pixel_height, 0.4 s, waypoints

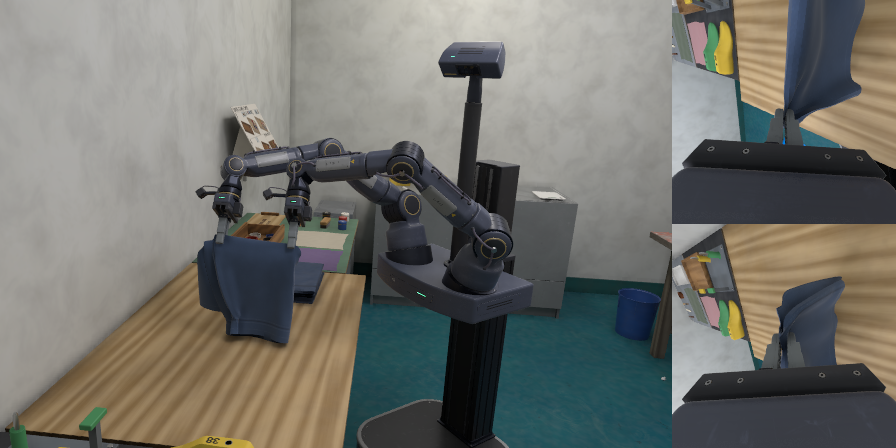R -307 440 1390, -6 81 -58, 8 58 81, 9. L -107 438 1368, -6 81 -58, 8 58 81, 3. Base. Camera 716, 1 26 96, 100 -4 0

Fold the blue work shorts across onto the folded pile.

R223246248498500500497 L293251248498500500502 B500500500
